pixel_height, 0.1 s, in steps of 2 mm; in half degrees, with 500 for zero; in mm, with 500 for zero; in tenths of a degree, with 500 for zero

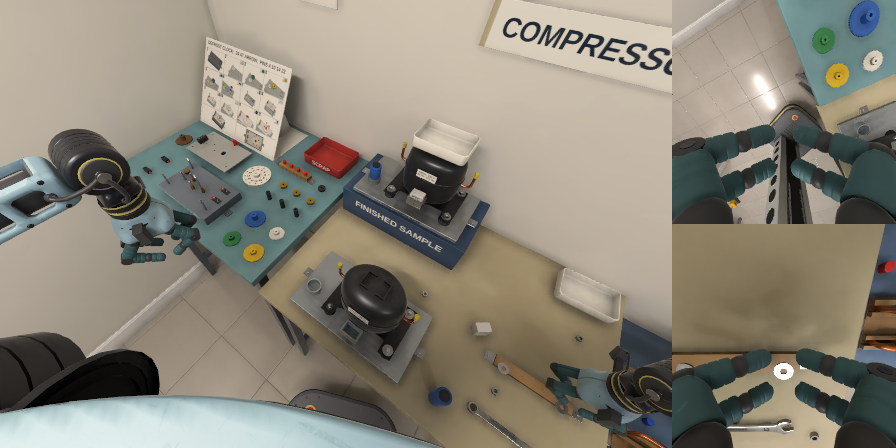R 484 668 44, 0 100 1, 80 1 -60, 20, tips 19 -18 109, 19 18 109, -19 18 109, -19 -18 109. L -317 455 272, 0 100 0, 90 0 44, 14, tips 19 15 109, 19 -15 109, -19 -15 109, -19 15 109. Base. Camera 1493, 0 80 59, 100 0 0

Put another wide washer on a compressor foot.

R560397401500500500499t500500500i500500500m500500500r500500500 L172250519500500500501t500500500i500500500m500500500r500500500 B500500500
